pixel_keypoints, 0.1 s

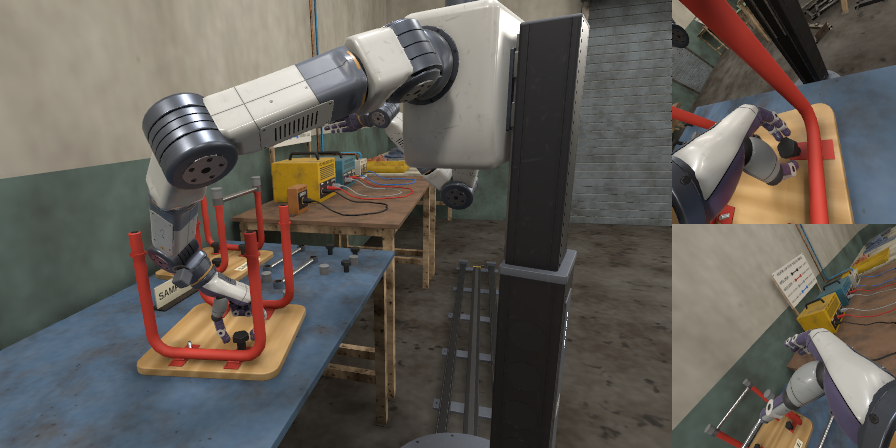R -43 -322 1301, -95 25 18, 8 -36 93, 96, tips 15 -12 123, 21 106 124, 4 106 125, -13 107 122, -28 104 102. L -199 229 848, 4 97 24, -96 11 -26, 39, tips 15 -20 124, 24 -74 126, 6 -75 125, -9 -40 63, -22 -40 56. Base. Camera 1201, -4 -97 -25

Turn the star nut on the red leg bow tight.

R521331500 L398582499393671488415655512t500500500i500500500m500501500r500500502l500500501 B500500500
